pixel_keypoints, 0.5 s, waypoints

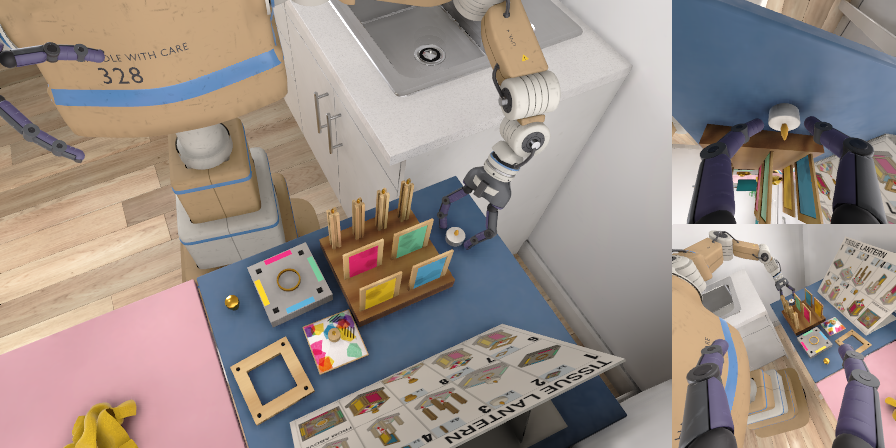R -331 -158 630, 84 19 51, -3 95 -30, 126, tips 0 -74 146, 0 74 147. L 244 17 971, -36 75 56, 67 62 -40, 47, tips 0 32 146, 0 -32 147. Base. Camera 872, -4 -52 -85

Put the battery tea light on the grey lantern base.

R141271500258248500237394500 L651441500627520506612501494t500491500i500510500 B500500500
